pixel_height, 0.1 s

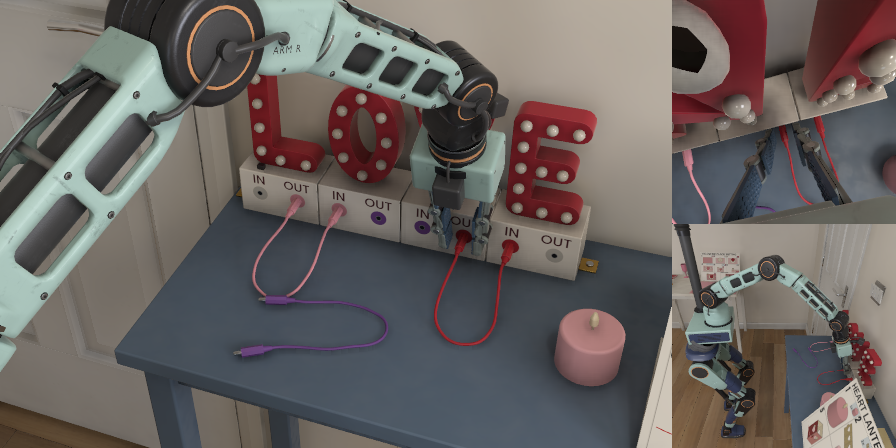R 136 765 932, 11 95 29, 93 0 -36, 30. Camera 817, -2 62 78, 100 3 0

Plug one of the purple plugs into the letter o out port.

R459229062500499499500
